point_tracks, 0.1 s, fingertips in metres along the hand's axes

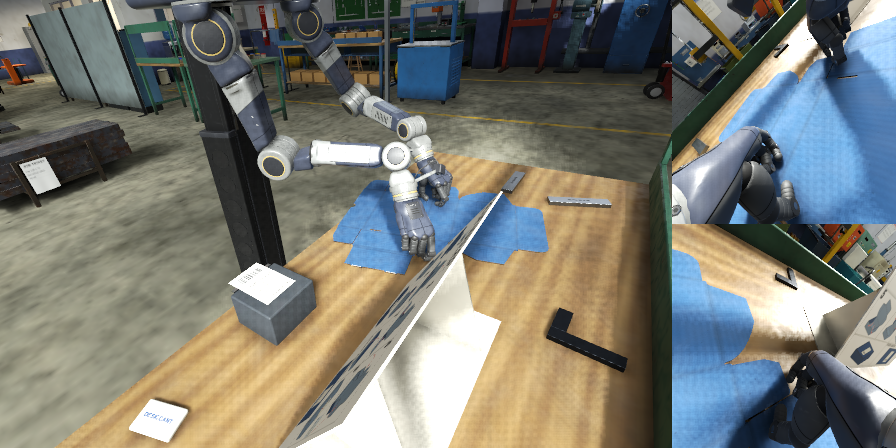R 202 69 844, 5 79 61, 29 57 -77, 19, tips 17 25 106, 16 74 109, 6 43 74, -10 40 66, -22 39 60. L 291 -60 1040, 9 85 52, -53 -40 75, 17, tips 17 -24 106, 17 -69 107, 6 -44 74, -10 -40 66, -21 -39 60. Base. Camera 521, -8 -85 -53
0: (421.6, 211.5, 0.771)
1: (413.0, 246.2, 0.859)
2: (420.6, 256.2, 0.829)
3 thumb: (0.017, 0.025, 0.106)
4 index: (0.016, 0.074, 0.109)
5 middle: (0.006, 0.043, 0.074)
6 ring: (-0.010, 0.040, 0.066)
7 little: (-0.022, 0.039, 0.060)
10: (433.3, 166.4, 0.978)
11: (426.5, 201.2, 1.054)
12: (435.5, 205.6, 1.026)
13 thumb: (0.017, -0.024, 0.106)
14 index: (0.017, -0.069, 0.107)
15 middle: (0.006, -0.044, 0.074)
16 ring: (-0.010, -0.040, 0.066)
17 little: (-0.021, -0.039, 0.060)
base: (0.000, 0.000, 0.000)

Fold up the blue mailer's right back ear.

0: (423.4, 209.0, 0.772)
1: (414.6, 243.9, 0.859)
2: (421.9, 253.3, 0.831)
4 index: (0.016, 0.069, 0.108)
5 middle: (0.006, 0.044, 0.074)
7 little: (-0.021, 0.039, 0.060)
10: (433.0, 168.7, 0.980)
11: (425.7, 203.1, 1.058)
12: (435.1, 207.8, 1.029)
13 thumb: (0.018, -0.024, 0.108)
14 index: (0.016, -0.072, 0.109)
base: (0.000, 0.000, 0.001)
